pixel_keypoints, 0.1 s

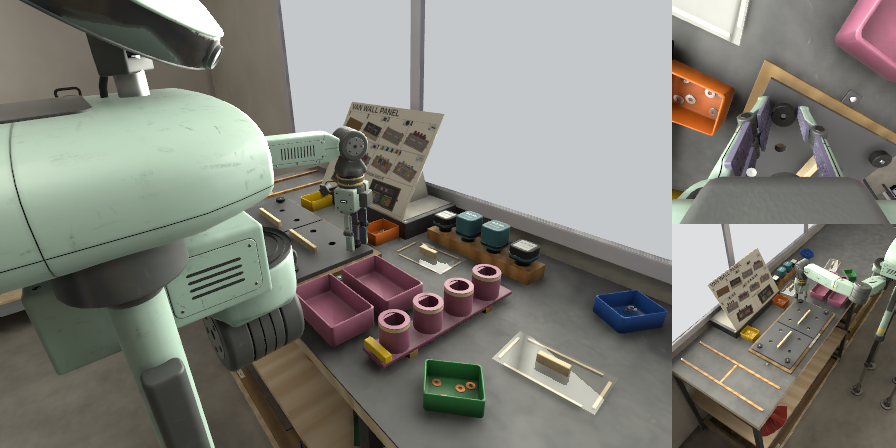R 47 41 1009, 7 91 42, -48 40 -78, 36. Base. Camera 514, -7 -91 -42

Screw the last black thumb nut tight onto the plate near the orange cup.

R515456500521518495514528505 B500500500
